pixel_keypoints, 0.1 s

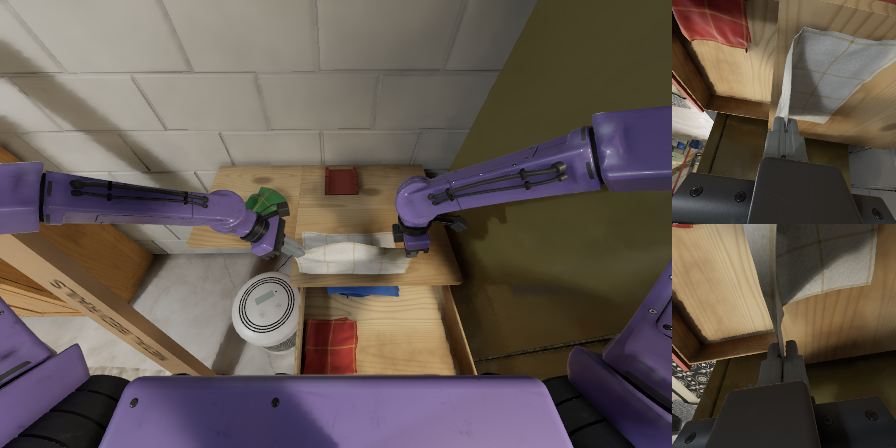R 198 72 591, 21 57 79, -1 -81 58, 6. L -99 72 592, 61 46 64, 0 -81 58, 2. Base. Head 0 54. Camera 1530, 0 -58 -81

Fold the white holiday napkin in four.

R577501499574543504573534496 L425509499462535496461543503 E500499
